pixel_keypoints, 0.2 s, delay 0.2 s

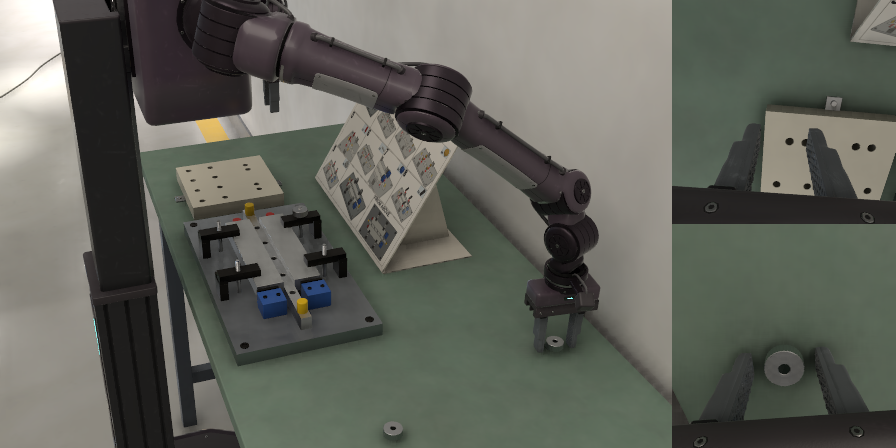R 374 200 1535, 0 86 51, -98 11 -18, 48. L -146 -274 2046, 0 86 50, 33 47 -81, 36. Base. Camera 963, 0 -86 -50

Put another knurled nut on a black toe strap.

R725586500724671497709675502 L433244500 B500500500
